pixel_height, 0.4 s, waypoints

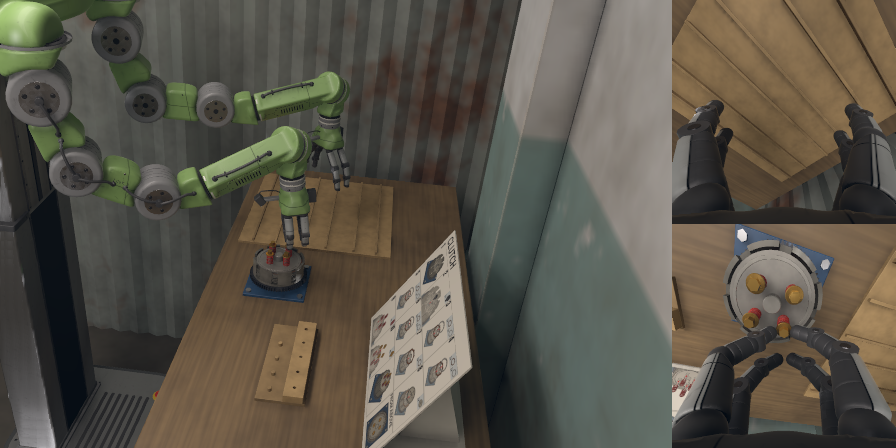R -30 871 1371, 10 100 2, -20 0 98, 14, tips 18 -15 147, 18 15 147, -18 10 146, -18 -9 146. L 35 854 1700, 0 100 0, -64 0 77, 126, tips 18 76 146, 18 -76 146, -18 -71 147, -18 72 147. Base. Camera 975, 4 51 86, 100 -8 0

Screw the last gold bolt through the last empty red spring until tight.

R292236104500400500501t500500500i500501500m500505500r500494500 L324173122500500500500t500500500i500499499m500500500r500500500 B500500500
